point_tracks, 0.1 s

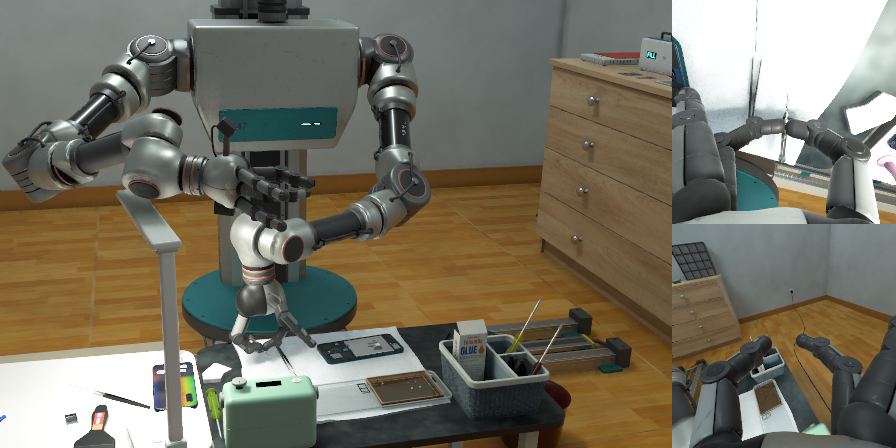R -52 -54 1228, 99 12 -8, -12 37 -92, 26, tips 0 -23 145, 23 103 129, 0 21 146, -23 103 129. L -138 239 1546, 2 94 34, -88 18 -44, 0, tips 0 10 129, 23 -91 139, 0 -7 131, -23 -91 139. Camera 748, 2 -95 -32
0: (222.1, 177.5, 1.238)
1: (302.5, 181.9, 1.249)
2: (297.6, 191.9, 1.207)
3: (0.000, -0.023, 0.145)
4: (0.023, 0.103, 0.129)
5: (0.000, 0.021, 0.146)
6: (-0.023, 0.103, 0.129)
10: (259.0, 291.6, 1.506)
11: (257.5, 350.8, 1.542)
12: (267.2, 348.2, 1.550)
13: (0.000, 0.010, 0.129)
14: (0.023, -0.091, 0.139)
15: (0.000, -0.007, 0.131)
16: (-0.023, -0.091, 0.139)

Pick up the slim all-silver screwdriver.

0: (222.1, 177.5, 1.238)
1: (302.6, 181.8, 1.250)
2: (297.6, 192.0, 1.207)
3: (0.000, -0.023, 0.144)
10: (259.2, 291.0, 1.505)
11: (257.7, 350.2, 1.541)
12: (267.5, 347.6, 1.550)
13: (0.000, 0.007, 0.127)
14: (0.023, -0.093, 0.138)
15: (0.000, -0.002, 0.128)
16: (-0.023, -0.093, 0.138)
